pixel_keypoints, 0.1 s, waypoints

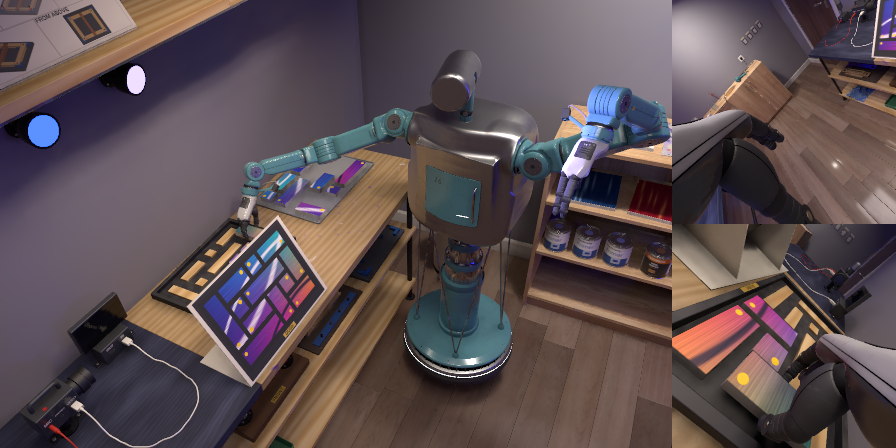R -312 27 1963, 9 77 63, -46 59 -66, 29, tips 15 17 124, 15 76 125, 6 45 62. L 529 -60 1213, 9 78 62, 61 -54 58, 96, tips 15 12 123, 21 -106 124, 4 -106 125. Base. Camera 1271, -9 -77 -63

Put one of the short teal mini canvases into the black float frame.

R410474503419507500413516505t501516497i502483497m500500500 L740392500739440500720479500 B500500500
